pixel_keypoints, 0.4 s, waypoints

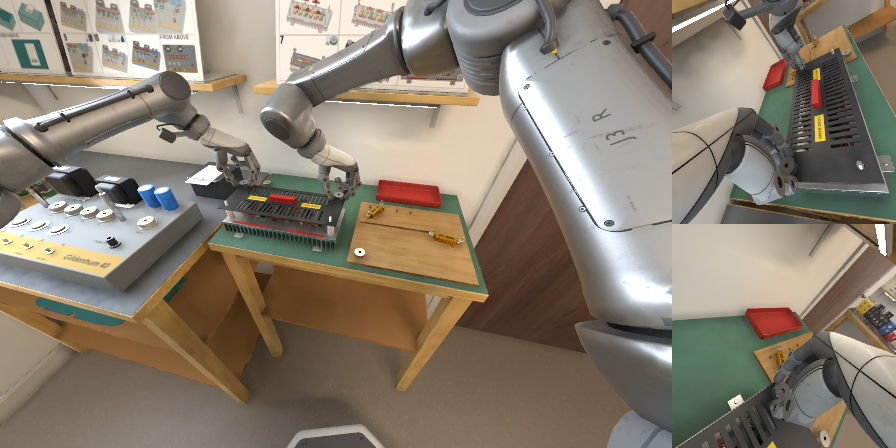R 5 -79 588, -1 75 66, 96 -18 21, 22, tips 16 32 135, 26 69 136, 7 71 136, -11 43 70. L -265 -121 634, -1 75 66, -96 18 -21, 23, tips 16 -32 134, 26 -72 136, 6 -70 136, -11 -43 70. Base. Head -5 41. Camera 421, 0 -76 -65

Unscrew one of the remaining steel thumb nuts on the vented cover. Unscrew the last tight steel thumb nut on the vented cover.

R502388498496455503505454493t501510497i499493498m500494497r500500499 L393372500402435504411434495t500495499i499505499m500504499r500500501 B500500501
